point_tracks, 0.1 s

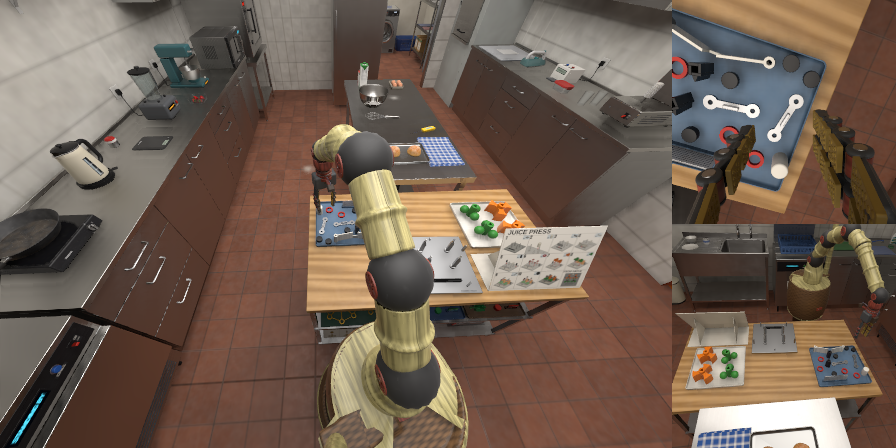R -48 -90 1029, 0 63 78, -92 31 -25, 58. Base. Camera 1792, 0 -62 -78
0: (323.5, 183.3, 0.935)
1: (332.3, 201.0, 1.038)
2: (316.6, 205.9, 1.019)
base: (0.000, 0.000, 0.000)

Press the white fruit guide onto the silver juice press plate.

0: (320.7, 181.9, 0.989)
1: (328.5, 198.8, 1.092)
2: (315.0, 202.9, 1.074)
